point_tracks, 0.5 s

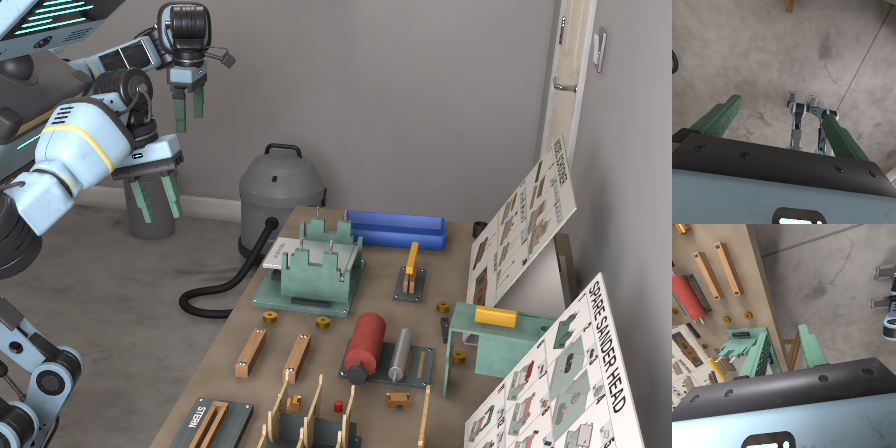R -288 -20 1481, 24 92 32, -96 16 24, 40. L -317 -227 1938, -4 92 38, -16 37 -92, 110. Base. Camera 752, 4 -92 -38
0: (139.4, 142.7, 1.442)
1: (178.1, 208.0, 1.474)
2: (145.3, 214.0, 1.488)
10: (187.8, 63.6, 1.892)
11: (179.3, 126.5, 1.878)
12: (198.0, 110.9, 1.997)
base: (0.000, 0.000, 0.000)

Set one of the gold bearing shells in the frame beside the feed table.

0: (132.7, 140.0, 1.391)
1: (154.3, 213.3, 1.432)
2: (118.9, 209.7, 1.441)
10: (187.8, 63.6, 1.892)
11: (179.3, 126.4, 1.878)
12: (198.0, 110.8, 1.997)
